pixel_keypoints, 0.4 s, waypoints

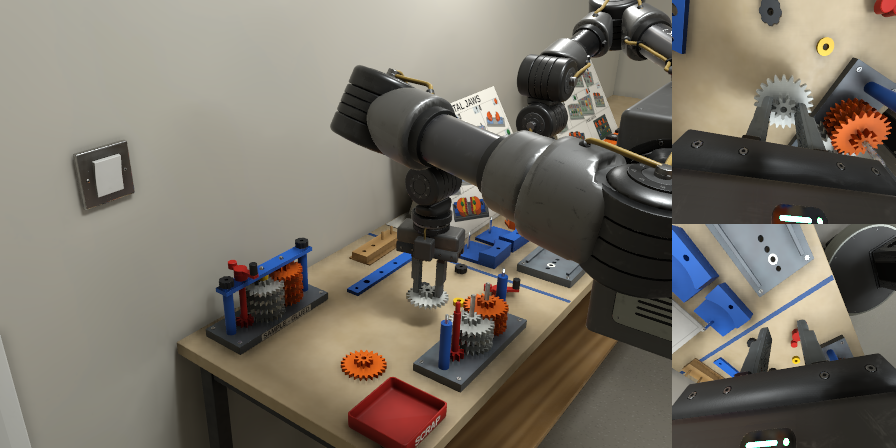R 377 0 1293, 1 91 42, 50 36 -79, 35. L 168 115 1205, 2 90 43, 90 17 -40, 30. Base. Camera 1487, -2 -91 -42

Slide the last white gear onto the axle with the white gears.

R698412500 L617459432619557439607553430
